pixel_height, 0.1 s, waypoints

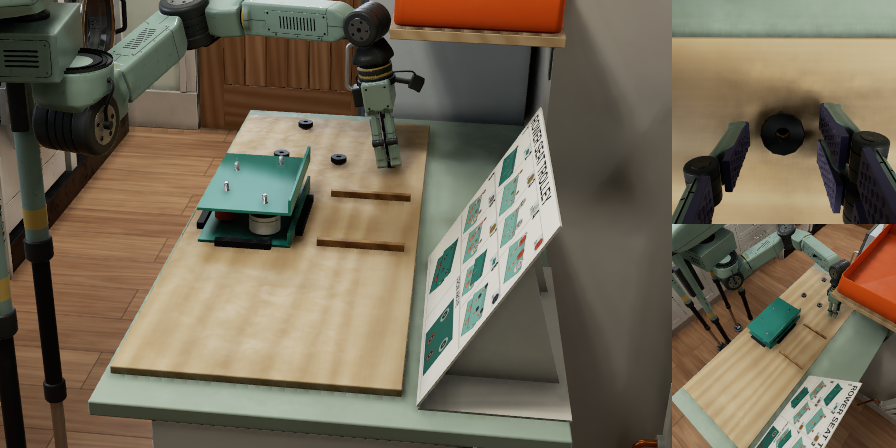R 117 755 1957, 20 98 -2, -11 0 -99, 46. Base. Camera 796, 1 42 91, 100 -2 0

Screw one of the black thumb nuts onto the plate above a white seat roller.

R389153038499500499473 B500500500
